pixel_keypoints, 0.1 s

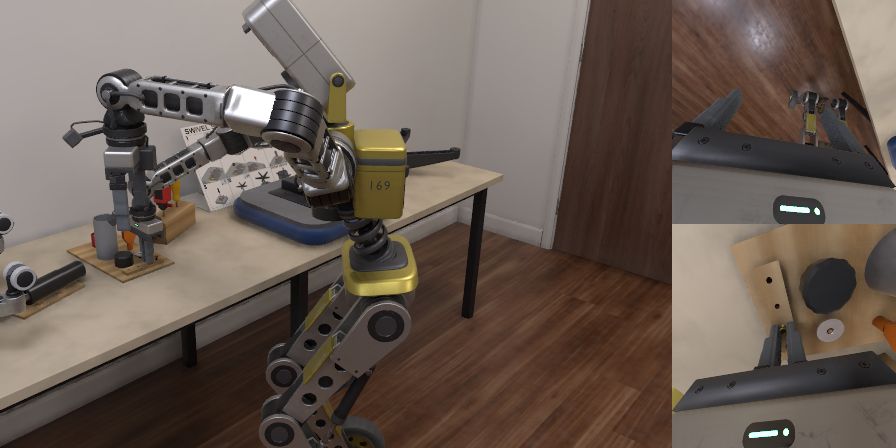R -527 95 1946, -2 93 38, -73 -27 63, 9. L -352 -24 1202, -3 93 38, -3 -38 93, 110. Base. Camera 1528, 2 -93 -38

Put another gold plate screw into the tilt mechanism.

R309486499314547500310544497
